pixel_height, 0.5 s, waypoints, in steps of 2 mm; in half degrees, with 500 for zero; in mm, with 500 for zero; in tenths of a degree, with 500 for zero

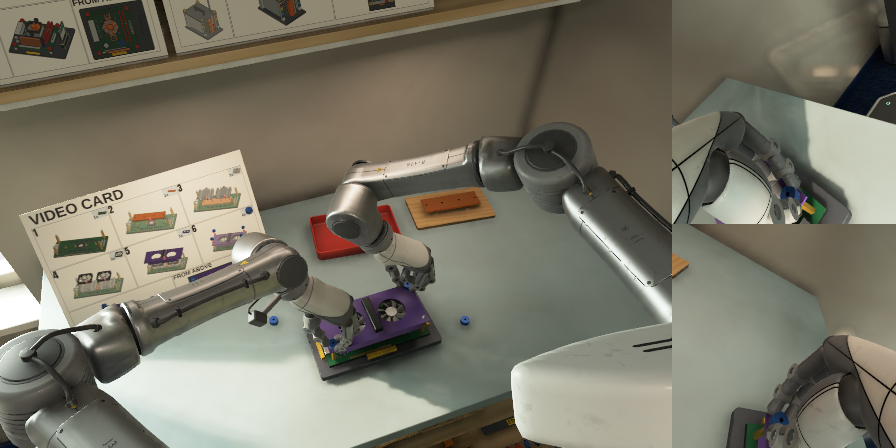R 116 830 641, 0 100 0, 100 0 -8, 7, tips 17 39 133, 26 62 135, 6 63 135, -11 46 60. L -34 830 509, -1 100 -1, -100 -1 8, 6, tips 17 -41 133, 26 -64 135, 6 -62 135, -11 -46 60. Base. Camera 1734, -2 72 70, 100 3 0

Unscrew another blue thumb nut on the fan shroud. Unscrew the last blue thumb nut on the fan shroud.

R406282452500393500493t501524490i497489496m500490496r500500500 L331341452501393500494t501479491i498512495m500510495r500500500 B500500500
